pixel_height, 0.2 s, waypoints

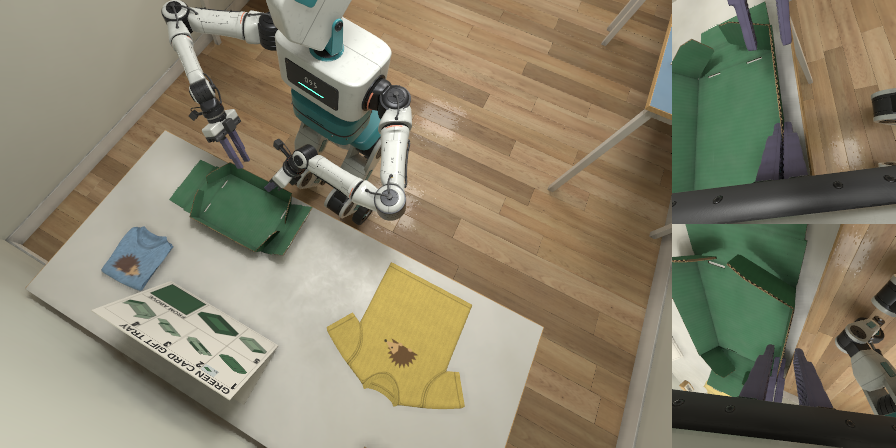R -300 1099 661, 34 83 -45, 42 29 86, 30. L -210 1161 594, -55 84 2, 45 28 85, 2. Base. Camera 1196, 2 93 36, 100 -3 0

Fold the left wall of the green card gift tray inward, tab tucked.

R234158101492486503491 L268186034500500500498 B500500500
